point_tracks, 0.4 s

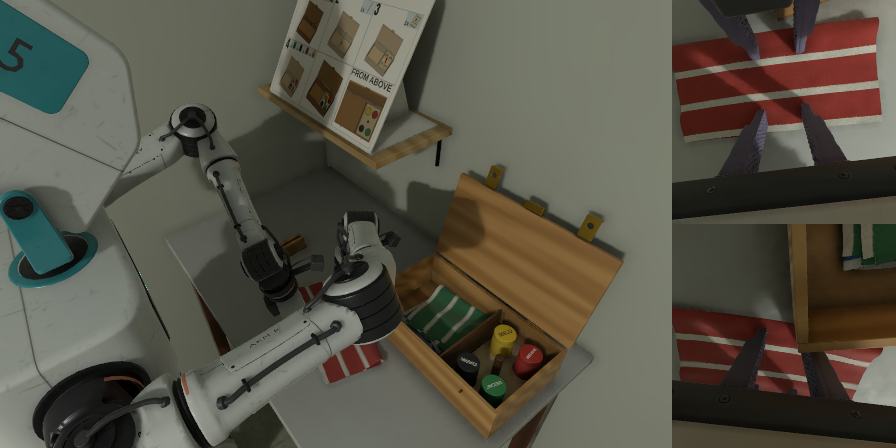R 38 209 999, -3 79 62, 38 58 -72, 46. L -49 232 975, 32 65 69, 38 58 -72, 46. Base. Camera 818, -5 -76 -64
0: (355.1, 278.1, 0.925)
1: (346.2, 305.7, 1.023)
2: (358.1, 327.1, 0.975)
10: (291.3, 300.1, 0.892)
11: (318.1, 340.5, 0.952)
12: (307.7, 318.1, 0.999)
base: (0.000, 0.000, 0.000)

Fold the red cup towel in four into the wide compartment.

0: (355.0, 278.7, 0.927)
1: (347.1, 307.8, 1.021)
2: (357.2, 325.9, 0.980)
10: (291.2, 300.7, 0.893)
11: (317.2, 339.2, 0.956)
12: (308.4, 320.2, 0.996)
